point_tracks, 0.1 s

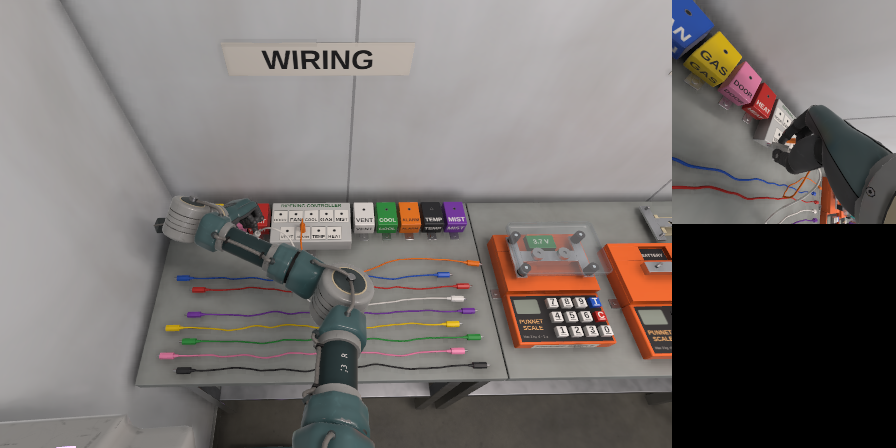R -197 24 924, 40 59 70, 17 -80 58, 2, tips 17 35 124, 16 60 125, 7 45 63, -10 43 56, -22 42 51. Base. Camera 910, 1 -54 -84
0: (222.1, 201.5, 0.840)
1: (251.1, 236.9, 0.918)
2: (253.7, 229.5, 0.931)
3: (0.017, 0.035, 0.124)
4: (0.016, 0.060, 0.125)
5: (0.007, 0.045, 0.063)
6: (-0.010, 0.043, 0.056)
7: (-0.022, 0.042, 0.051)
base: (0.000, 0.000, 0.000)

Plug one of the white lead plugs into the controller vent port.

0: (228.7, 195.6, 0.861)
1: (263.1, 229.2, 0.930)
2: (265.5, 222.4, 0.941)
3: (0.018, 0.047, 0.121)
4: (0.018, 0.048, 0.121)
5: (0.007, 0.044, 0.063)
